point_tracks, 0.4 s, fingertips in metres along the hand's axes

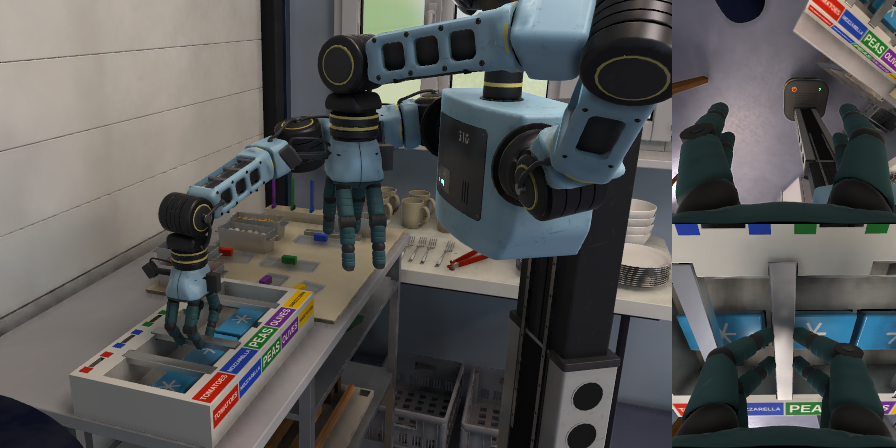R -244 193 1120, -1 95 32, 33 -30 90, 16, tips 18 -16 130, 19 16 130, -19 16 130, -19 -16 130. L 21 21 827, -1 95 32, -19 -31 93, 112, tips 19 66 131, 19 -66 131, -19 -66 131, -19 66 131. Base. Camera 619, 1 -95 -32
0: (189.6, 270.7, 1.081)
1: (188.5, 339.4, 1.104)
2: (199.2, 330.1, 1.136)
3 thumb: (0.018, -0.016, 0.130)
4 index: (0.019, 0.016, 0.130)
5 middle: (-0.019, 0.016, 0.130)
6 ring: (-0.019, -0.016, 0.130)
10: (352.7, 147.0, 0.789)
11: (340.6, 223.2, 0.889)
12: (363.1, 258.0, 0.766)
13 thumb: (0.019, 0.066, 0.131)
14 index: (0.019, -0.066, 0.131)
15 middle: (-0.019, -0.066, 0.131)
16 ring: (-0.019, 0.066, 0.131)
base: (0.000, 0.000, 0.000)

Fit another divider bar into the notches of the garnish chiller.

0: (189.4, 272.2, 1.082)
1: (190.4, 339.0, 1.111)
2: (197.0, 333.2, 1.131)
3 thumb: (0.018, -0.014, 0.129)
4 index: (0.019, 0.013, 0.129)
5 middle: (-0.019, 0.013, 0.129)
6 ring: (-0.019, -0.013, 0.129)
10: (352.7, 146.9, 0.790)
11: (340.7, 223.2, 0.889)
12: (363.2, 258.0, 0.766)
